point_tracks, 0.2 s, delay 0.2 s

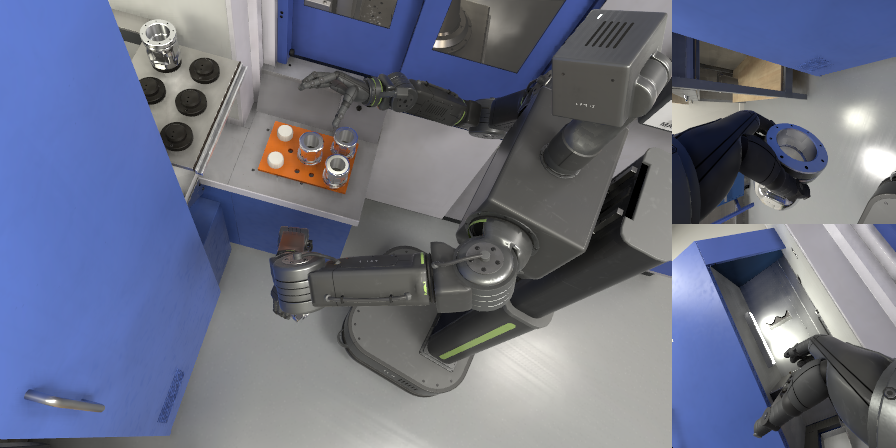R -31 -251 1002, -67 68 -30, -63 -73 -26, 81, tips 12 -10 103, 18 88 105, 3 89 105, -11 90 102, -24 88 86. L -111 200 1258, 38 56 74, 71 -69 16, 67, tips 13 0 105, 17 -82 106, 4 -77 106, -10 -76 103, -24 -79 90. Base. Camera 1872, 11 -40 -91
0: (357.9, 69.1, 1.038)
1: (335.3, 121.8, 1.015)
2: (304.6, 83.3, 0.989)
3: (0.012, -0.010, 0.103)
4: (0.018, 0.088, 0.105)
5: (0.003, 0.089, 0.105)
6: (-0.011, 0.090, 0.102)
7: (-0.024, 0.088, 0.086)
10: (270.8, 277.4, 1.170)
11: (304.6, 287.6, 1.265)
12: (280.5, 311.2, 1.251)
13: (0.013, 0.000, 0.105)
14: (0.017, -0.082, 0.106)
15: (0.004, -0.077, 0.106)
16: (-0.010, -0.076, 0.103)
17: (-0.024, -0.079, 0.090)
base: (0.000, 0.000, 0.000)

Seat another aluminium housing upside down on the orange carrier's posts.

0: (358.3, 69.1, 1.038)
1: (335.8, 121.7, 1.015)
2: (305.0, 83.2, 0.989)
3: (0.012, -0.011, 0.103)
4: (0.018, 0.089, 0.105)
7: (-0.023, 0.088, 0.086)
10: (271.0, 277.3, 1.168)
11: (302.7, 289.5, 1.262)
12: (282.7, 309.1, 1.251)
13: (0.013, -0.043, 0.101)
14: (0.017, -0.058, 0.108)
15: (0.003, -0.061, 0.105)
16: (-0.009, -0.067, 0.103)
17: (-0.024, -0.078, 0.090)
base: (0.046, 0.013, -0.159)
